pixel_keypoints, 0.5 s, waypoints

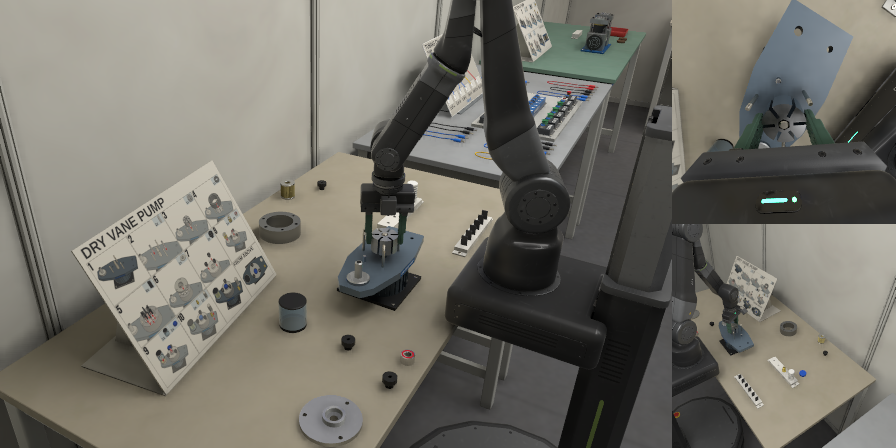R 106 30 1344, -2 88 48, 100 1 1, 58. Base. Camera 799, 1 -88 -48

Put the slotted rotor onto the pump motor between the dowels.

R550453504532525504562526504 B500500500
